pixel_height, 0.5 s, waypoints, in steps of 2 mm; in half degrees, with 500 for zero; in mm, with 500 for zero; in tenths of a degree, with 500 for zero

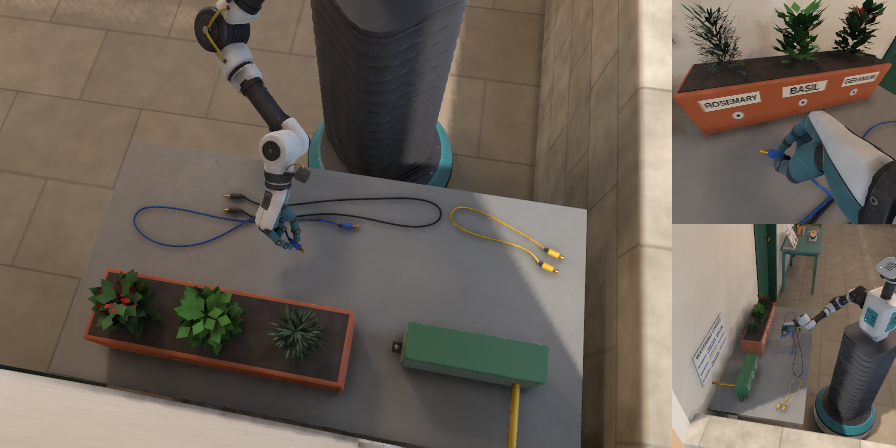R -147 1190 412, 41 82 -40, -71 1 -70, 2, tips 15 34 124, 16 57 125, 7 45 63, -10 42 56, -22 42 51. Base. Camera 2075, -3 93 36, 100 4 0

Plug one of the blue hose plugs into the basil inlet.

R265250438500545500499t503518494i504483493m500500500r500499501l500500500 B500499500
